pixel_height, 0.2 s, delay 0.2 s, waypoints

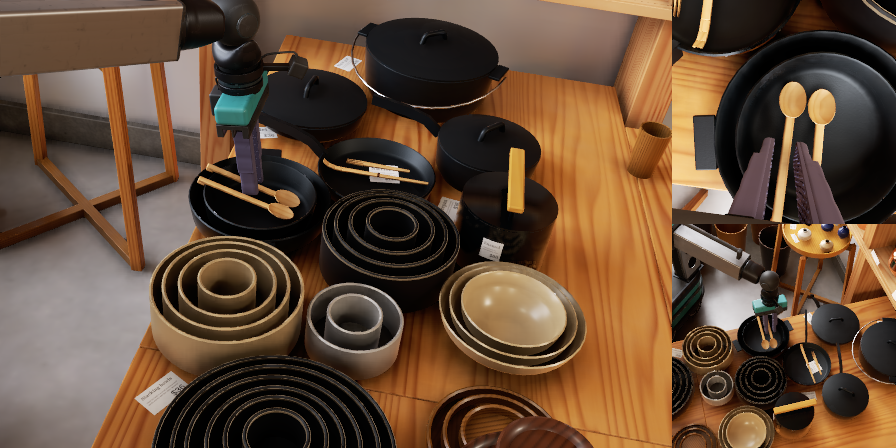R -60 747 1000, 13 99 -2, -16 0 -99, 22. Camera 787, 6 63 77, 100 -9 0

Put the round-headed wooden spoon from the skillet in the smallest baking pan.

R252148100500500500525
